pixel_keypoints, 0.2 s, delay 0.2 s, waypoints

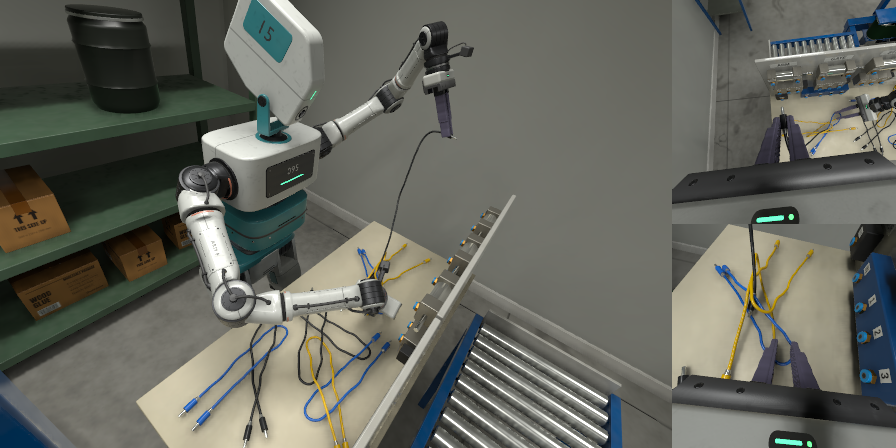R 143 247 956, 24 32 92, 83 42 -37, 24. L 331 -274 915, 26 91 32, -57 41 -71, 13. Base. Camera 764, 14 -80 -59

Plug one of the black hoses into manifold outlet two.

R540612502536612503552624500 L623263457630327488629325480
